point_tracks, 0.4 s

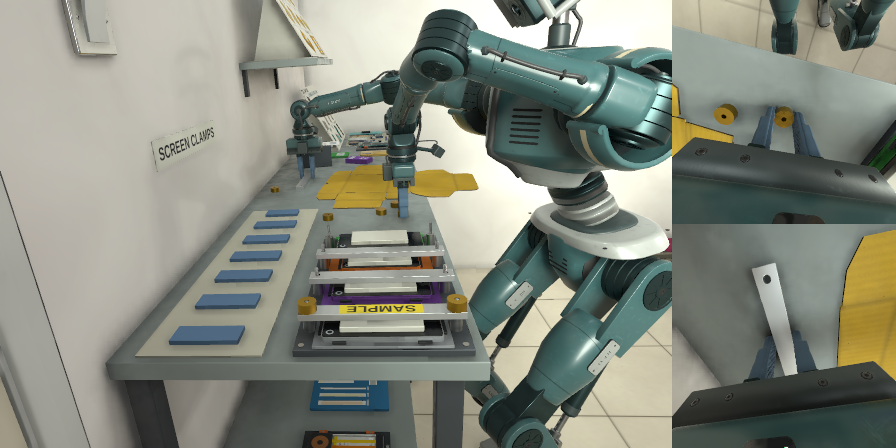R -95 -163 1462, 7 94 34, 99 -3 -14, 24. L 159 -33 1047, 8 93 35, -8 36 -93, 26. Base. Camera 343, -7 -94 -34
0: (302.9, 137.1, 1.422)
1: (299.8, 173.9, 1.465)
2: (313.0, 173.4, 1.459)
10: (401.1, 159.1, 1.005)
11: (402.9, 212.3, 1.026)
12: (401.7, 206.0, 1.068)
base: (0.000, 0.000, 0.000)

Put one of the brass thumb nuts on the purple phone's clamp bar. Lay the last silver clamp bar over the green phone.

0: (302.5, 132.8, 1.415)
1: (301.4, 169.8, 1.458)
2: (310.5, 169.4, 1.453)
10: (401.0, 153.0, 1.000)
11: (402.6, 205.7, 1.026)
12: (401.7, 201.2, 1.058)
